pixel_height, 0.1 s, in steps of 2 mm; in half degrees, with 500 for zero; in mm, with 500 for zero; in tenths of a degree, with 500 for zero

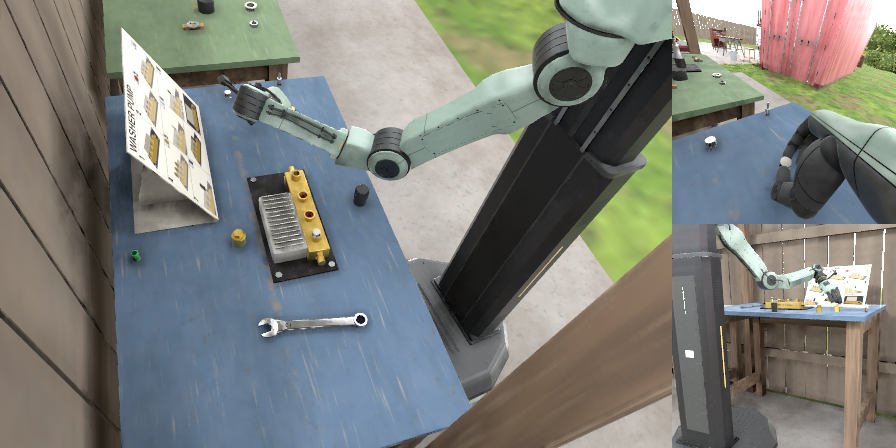R -111 933 1056, -29 90 33, 68 -4 73, 4, tips 22 40 128, 24 72 130, 8 53 84, -14 48 74. Base. Camera 1817, 9 80 60, 99 -11 0

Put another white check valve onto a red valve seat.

R263109458500489500496t501505498i501496499m500500496r500501497 B500500500
